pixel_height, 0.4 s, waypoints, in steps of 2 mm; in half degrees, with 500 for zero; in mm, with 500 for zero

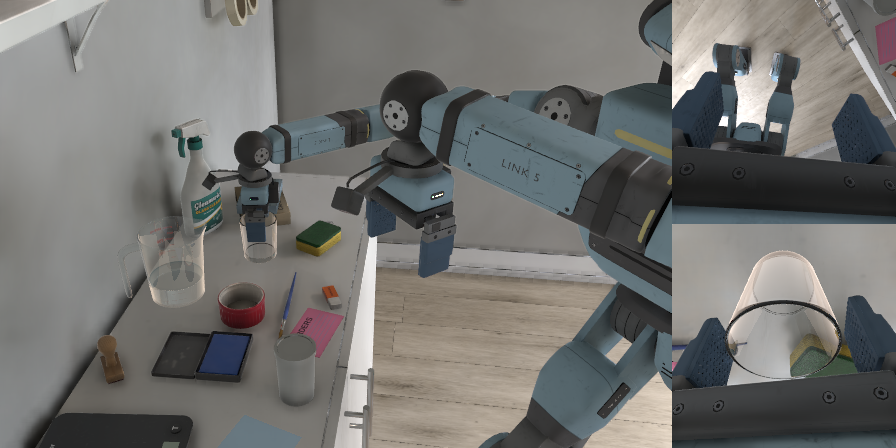R -167 720 1240, 0 100 0, -3 0 100, 94. L 86 424 683, 0 100 0, -52 0 85, 94. Camera 1650, 0 50 86, 100 0 0

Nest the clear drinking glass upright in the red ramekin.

R257224464500500500497 L406242613
